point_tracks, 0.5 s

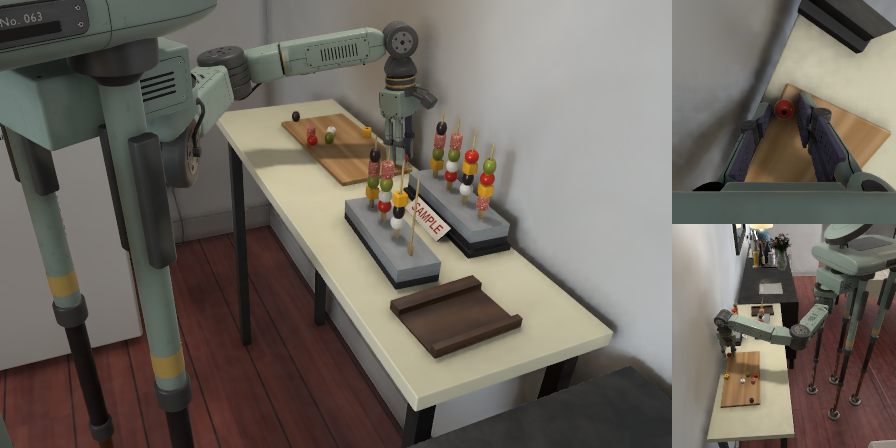R 147 -158 1334, 7 89 44, -64 38 -66, 35. Base. Camera 598, 4 -85 -53
0: (399.9, 99.1, 1.280)
1: (408.0, 148.4, 1.352)
2: (393.8, 155.9, 1.315)
base: (0.000, 0.000, 0.000)

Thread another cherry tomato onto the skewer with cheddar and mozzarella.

0: (399.9, 99.0, 1.280)
1: (406.4, 149.2, 1.348)
2: (395.6, 155.0, 1.319)
